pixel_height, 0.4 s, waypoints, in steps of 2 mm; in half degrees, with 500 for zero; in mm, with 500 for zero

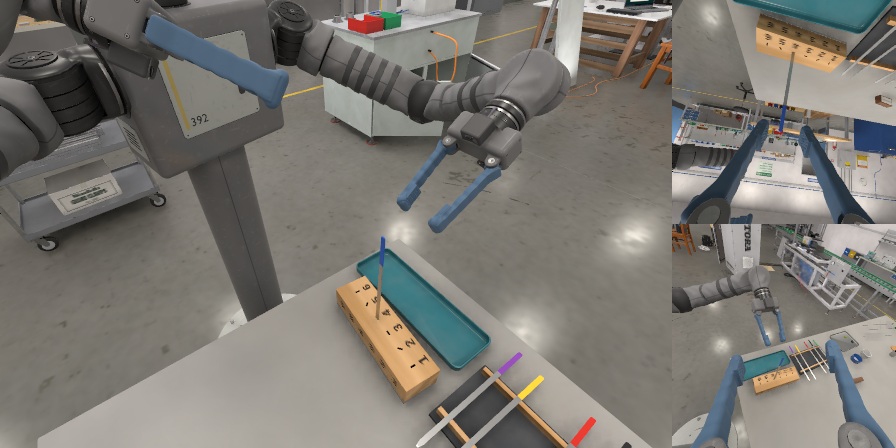R -76 130 371, 87 50 0, 20 -36 -91, 124. L 118 323 387, -68 55 -49, 59 2 -80, 48. Camera 1395, -3 67 75, 100 4 0

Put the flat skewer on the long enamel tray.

R271089633500500500500 L415223528496509502497
